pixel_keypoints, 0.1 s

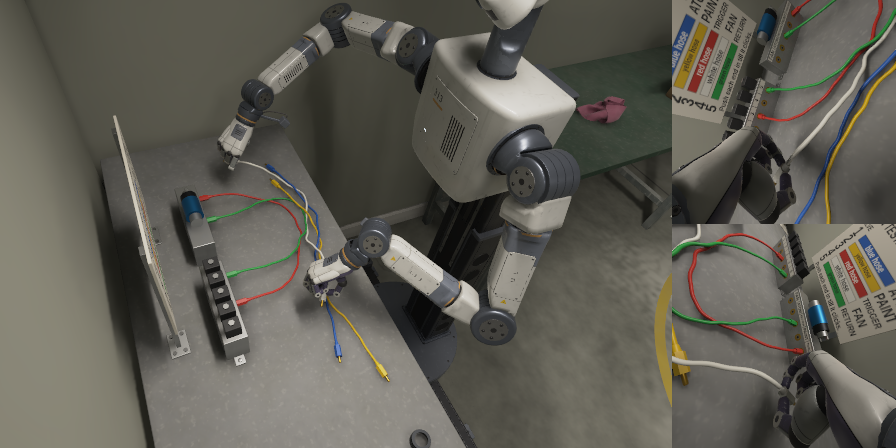R -311 -183 1370, -37 51 78, -30 73 -61, 2, tips 17 35 105, 21 58 107, 7 45 63, -10 43 56, -22 42 51. L -32 177 1107, -8 86 51, 99 12 -5, 3, tips 18 -34 106, 18 -59 107, 6 -45 63, -10 -43 56, -22 -42 51. Base. Camera 1026, 9 -64 -76

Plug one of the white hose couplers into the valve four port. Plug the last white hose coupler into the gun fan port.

R402376482398416481397421484t502507497i499492495m500500499r499501499l501499500 L480544490479602496473600498t501486491i503513493m500500500r500501500l501501501 B500500500
